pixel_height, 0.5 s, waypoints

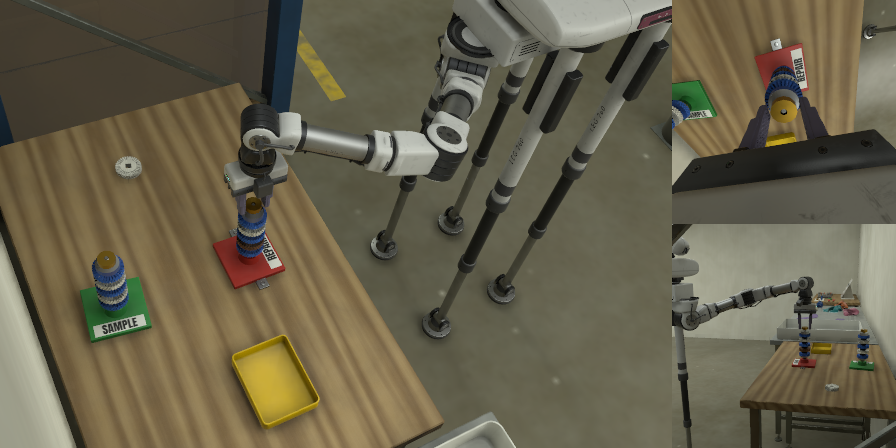R 7 1255 934, 0 100 0, 89 0 45, 41. Camera 1457, 11 81 58, 99 -14 0

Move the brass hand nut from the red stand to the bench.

R252203202500540500486
